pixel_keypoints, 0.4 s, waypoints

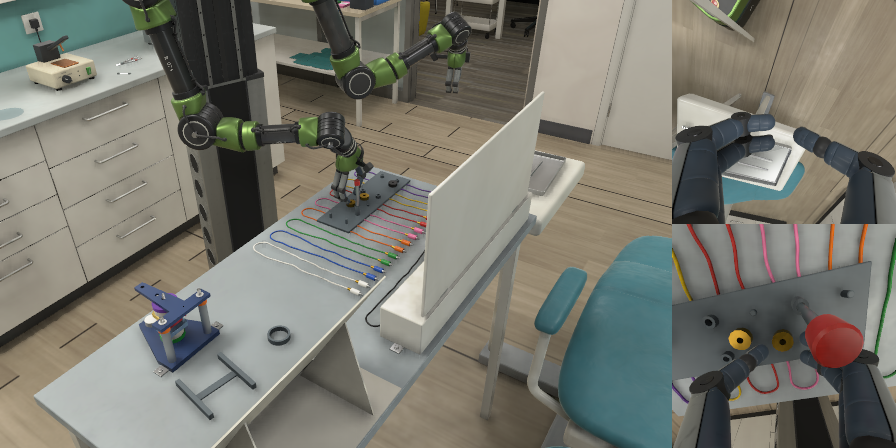R 41 -85 1682, 3 83 55, -66 43 -61, 33, tips 0 -26 145, 12 25 146, -12 25 146. L 395 -445 1964, 3 84 55, 34 -52 78, 17, tips 0 18 130, 12 -17 131, -12 -16 130. Base. Camera 909, -3 -83 -55

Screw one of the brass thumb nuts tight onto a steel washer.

R512406507t500500500i500500500m500501500 L619248500617299498615303502t500499500i500500500m500500500 B500500500
